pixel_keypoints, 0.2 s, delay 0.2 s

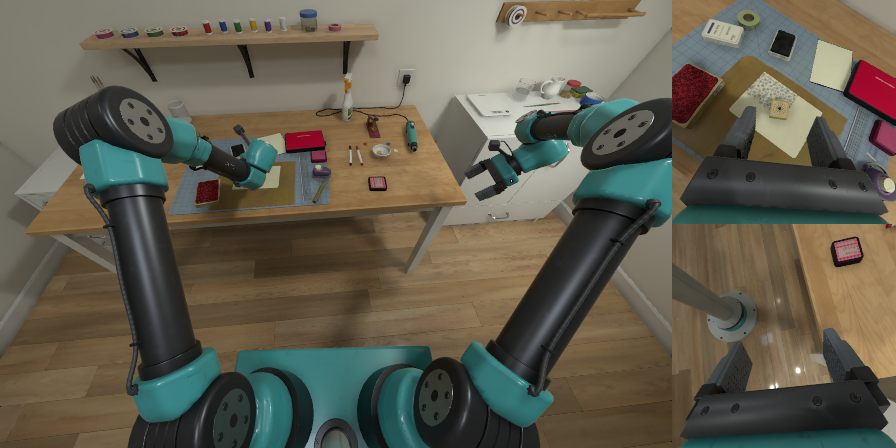R 449 -128 784, -71 43 56, -3 -81 59, 88. L -309 -246 912, -42 -19 89, 85 -43 31, 64. Camera 742, 0 -59 -81

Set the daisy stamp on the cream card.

done
